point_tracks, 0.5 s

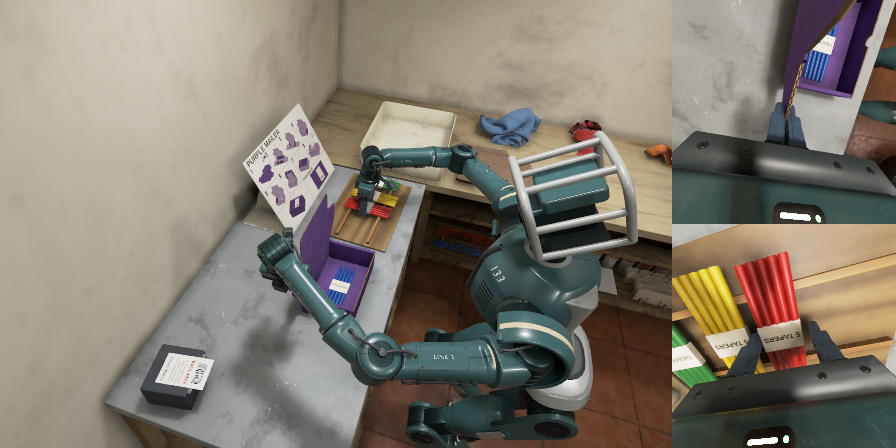R 110 -64 1512, -3 73 69, -37 63 -68, 65. L -108 159 1077, 10 49 87, 94 23 -24, 2. Base. Camera 1803, 3 -73 -69
0: (368.6, 178.2, 1.430)
1: (369.5, 198.0, 1.541)
2: (361.9, 212.3, 1.483)
10: (282.7, 266.6, 0.973)
11: (296.4, 286.6, 1.074)
12: (288.3, 284.3, 1.080)
base: (0.000, 0.000, 0.000)

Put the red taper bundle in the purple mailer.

0: (368.5, 178.9, 1.432)
1: (367.7, 201.7, 1.530)
2: (363.6, 209.6, 1.498)
10: (282.7, 266.6, 0.973)
11: (296.0, 286.5, 1.075)
12: (288.7, 284.4, 1.080)
